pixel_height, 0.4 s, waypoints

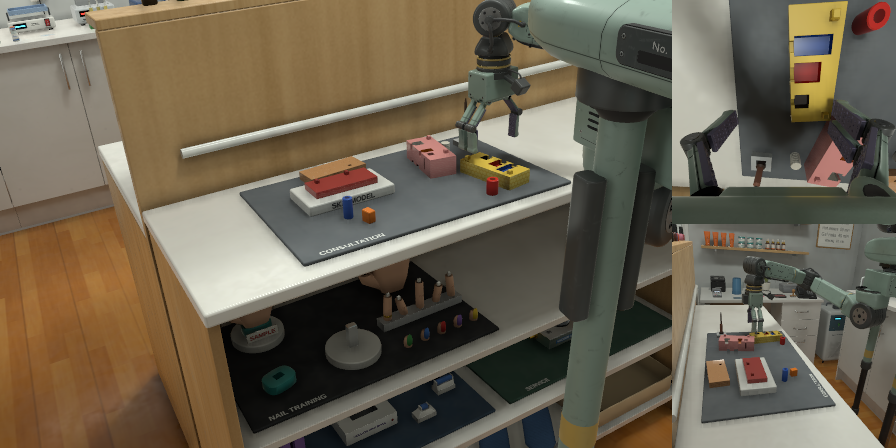R 277 463 1226, 0 100 0, -85 0 -52, 110. Base. Camera 525, -4 45 89, 100 8 0

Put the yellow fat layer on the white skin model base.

R490138068500499500500 B500500500
